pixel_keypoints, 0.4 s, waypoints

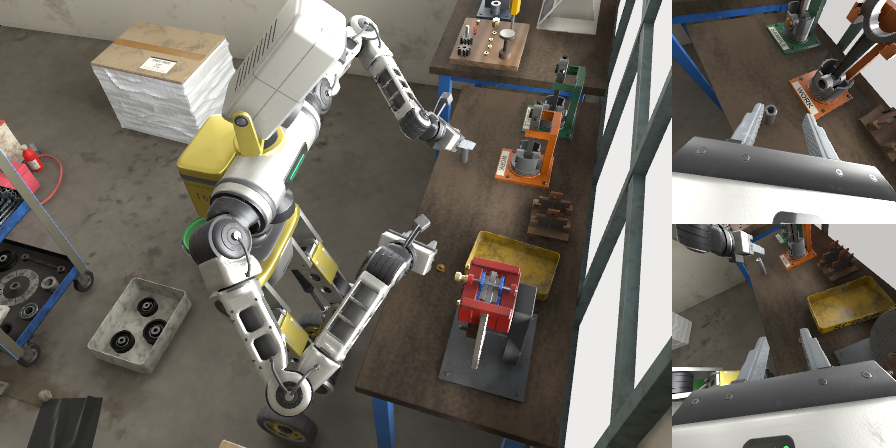R 186 38 1268, 44 -20 88, 86 38 -34, 45. L 345 -232 1578, 72 8 69, 51 62 -60, 55. Base. Camera 1989, -10 -64 -76

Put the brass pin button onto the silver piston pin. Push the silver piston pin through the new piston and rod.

R581577591584555585610570584 L594370504628388511608368508 B500500500
